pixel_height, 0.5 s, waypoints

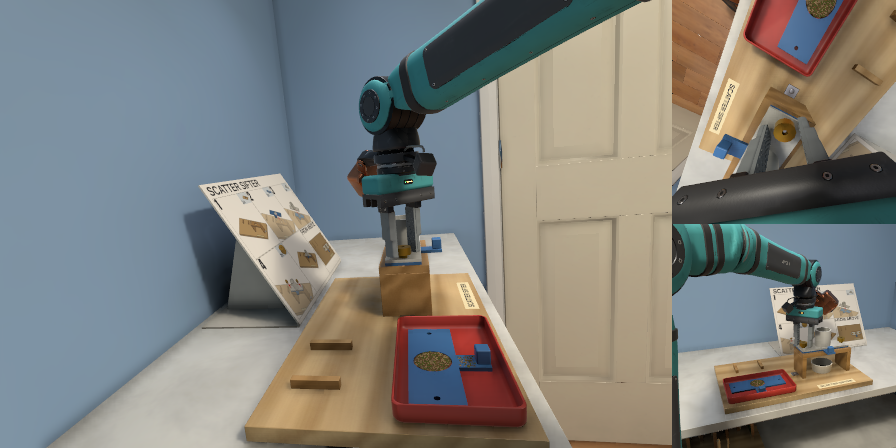R 95 147 591, 0 100 0, -86 0 -52, 36. Camera 279, -2 16 99, 99 10 0

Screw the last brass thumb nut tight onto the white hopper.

R400226166500499500500
